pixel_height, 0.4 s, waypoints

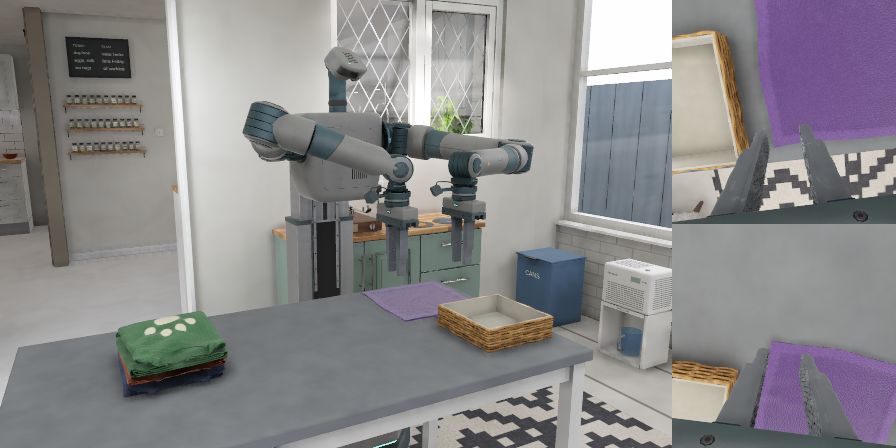R 151 375 1338, 0 100 0, -44 0 90, 34. L 340 375 1427, 0 100 0, -43 0 90, 34. Base. Camera 517, 0 19 98, 100 1 0

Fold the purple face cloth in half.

R395268142500500500500 L460258142500500500500 B501534499
